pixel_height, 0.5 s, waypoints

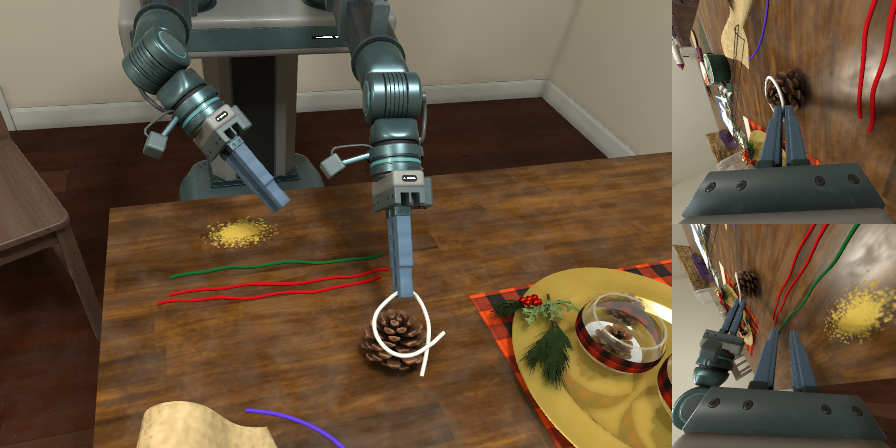R -44 462 559, 69 61 -39, -38 76 52, 16. L 120 476 425, 10 67 -73, -19 74 65, 4. Camera 542, 5 66 75, 100 -8 0

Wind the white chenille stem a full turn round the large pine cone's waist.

R276201077500500500500 L401289061499500500496
